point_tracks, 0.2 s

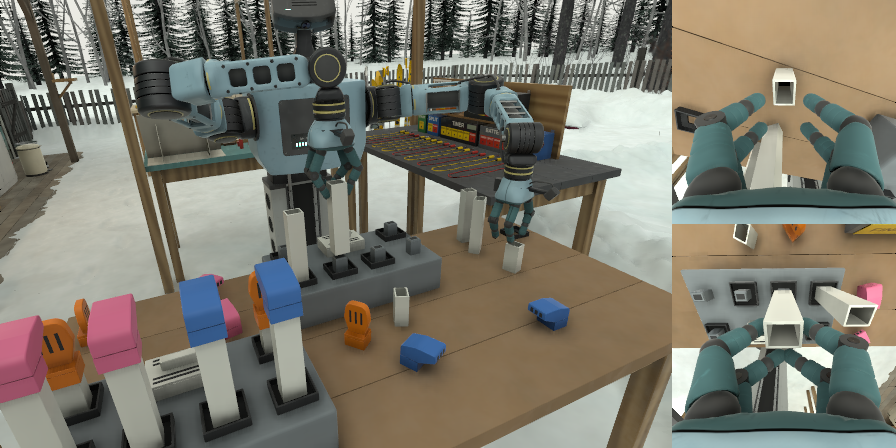R -6 -71 777, 4 92 40, -92 19 -35, 27, tips 19 -22 130, 19 21 130, -19 6 126, -19 -5 126. L 411 17 936, 4 91 40, -76 29 -58, 39, tips 19 28 131, 19 -27 131, -19 -27 131, -19 28 131. Base. Camera 505, -4 -92 -40
0: (329.0, 124.9, 0.729)
1: (342.7, 184.9, 0.785)
2: (320.9, 188.7, 0.769)
3: (0.019, -0.022, 0.130)
4: (0.019, 0.021, 0.130)
5: (-0.019, 0.006, 0.126)
6: (-0.019, -0.005, 0.126)
10: (515.4, 181.8, 0.888)
11: (502.0, 234.0, 0.919)
12: (514.6, 226.6, 0.953)
13: (0.019, 0.028, 0.131)
14: (0.019, -0.027, 0.131)
15: (-0.019, -0.027, 0.131)
16: (-0.019, 0.028, 0.131)
base: (0.000, 0.000, 0.000)

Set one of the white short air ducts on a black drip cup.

0: (327.9, 124.7, 0.728)
1: (338.3, 185.4, 0.781)
2: (323.4, 188.0, 0.771)
3: (0.019, -0.002, 0.122)
4: (0.019, -0.011, 0.115)
5: (-0.019, -0.008, 0.118)
6: (-0.019, 0.009, 0.118)
10: (514.6, 181.9, 0.888)
11: (501.2, 234.1, 0.919)
12: (513.9, 226.7, 0.953)
13: (0.019, 0.028, 0.132)
14: (0.019, -0.028, 0.131)
15: (-0.019, -0.028, 0.132)
16: (-0.019, 0.028, 0.132)
